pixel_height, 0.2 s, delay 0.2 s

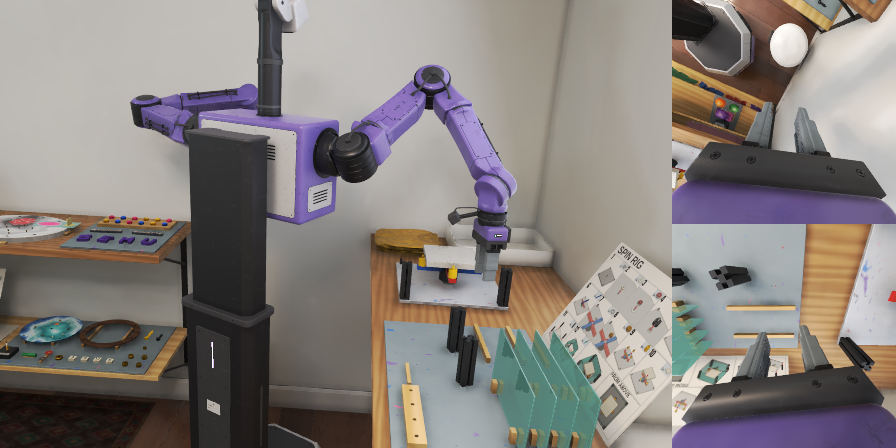R 381 492 1295, 1 100 1, -13 0 99, 43. L -281 373 1975, 0 100 0, -23 0 97, 33. Base. Camera 666, 1 29 96, 100 -5 0

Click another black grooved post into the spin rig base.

R461289156499489501500 L249158293 B500500500
